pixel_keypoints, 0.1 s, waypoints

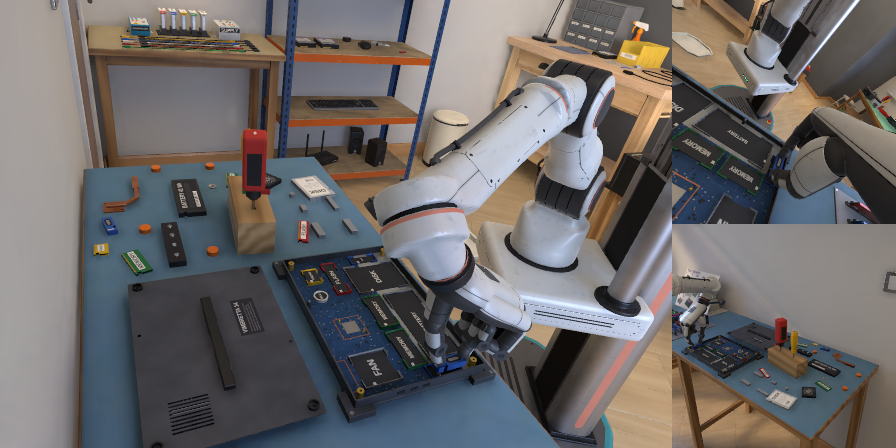R 168 186 693, -13 84 52, 91 -11 40, 10, tips 21 47 177, 22 94 178, 9 64 89, -14 61 80, -31 59 72. Base. Camera 1345, 13 -84 -52

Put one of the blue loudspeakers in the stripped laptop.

R631601507603696510614693504t502522493i503479494m500500500r500500500l501500500 B500500500
